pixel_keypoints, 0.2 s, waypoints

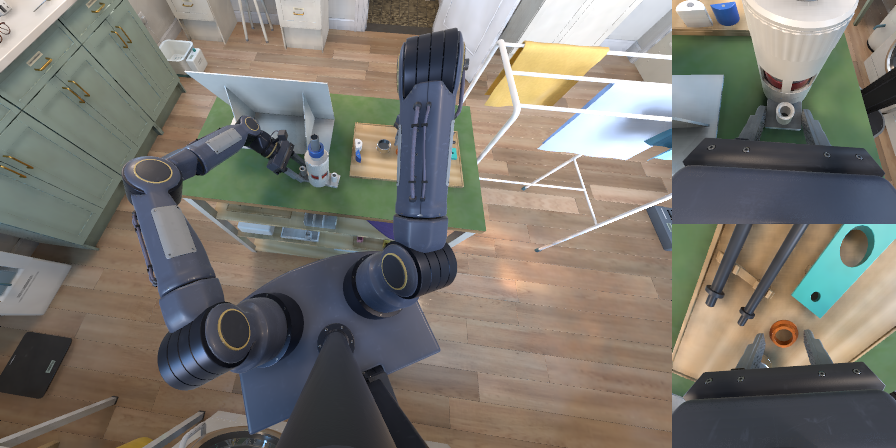R 251 -284 837, 0 38 92, 58 75 -31, 56. L -120 -188 813, 69 43 59, -24 90 -37, 51. Base. Camera 698, 0 -38 -92

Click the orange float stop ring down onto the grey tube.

R576349506559377505572396506 L438391502464433505469412500 B500500500
